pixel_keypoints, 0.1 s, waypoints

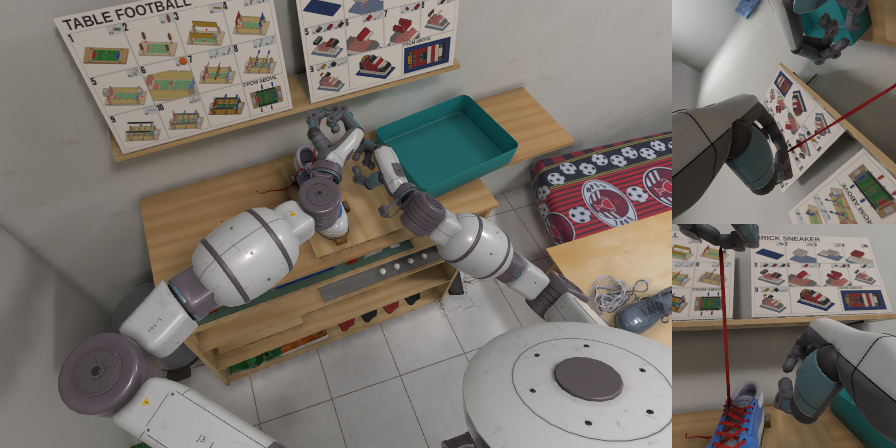R 50 -164 1139, -68 -12 72, 8 -99 -8, 1, tips 24 42 133, 27 74 135, 9 54 93. L -30 -256 929, -43 -85 30, -88 34 -32, 0, tips 25 -50 134, 29 -65 136, 9 -56 79. Base. Camera 1826, 0 -54 -84

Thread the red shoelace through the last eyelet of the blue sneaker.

R551409499t500500500i500500500m500500500 L511388495482326495491322495t501491495i500508495m500500500 B500500500
